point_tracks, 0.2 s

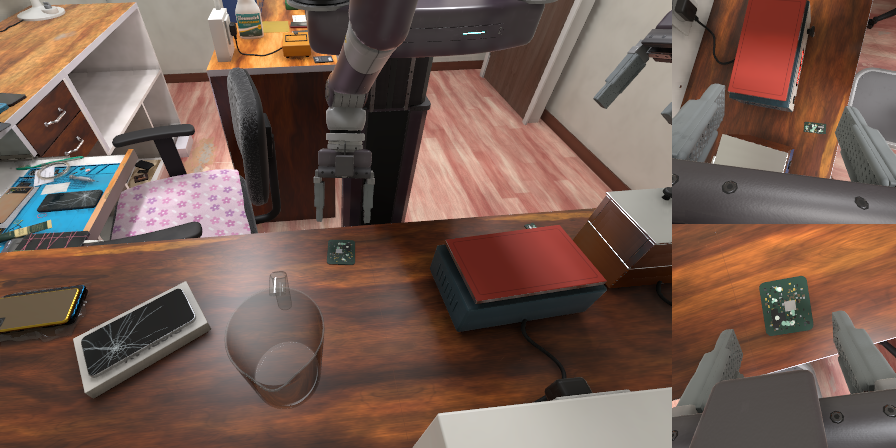R 14 -17 654, -2 97 24, -100 -3 2, 79. L 428 -171 483, -53 78 33, -20 -49 85, 94. Camera 531, 0 -69 -73
0: (343.9, 150.0, 0.625)
1: (368.1, 214.6, 0.653)
2: (316.5, 213.2, 0.655)
10: (712.2, 19.6, 0.444)
11: (601.9, 95.5, 0.532)
12: (679.0, 111.3, 0.435)

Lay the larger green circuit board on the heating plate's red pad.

0: (343.7, 157.0, 0.625)
1: (367.8, 221.3, 0.653)
2: (316.2, 219.9, 0.655)
10: (712.2, 19.6, 0.444)
11: (602.0, 95.5, 0.532)
12: (679.1, 111.1, 0.435)
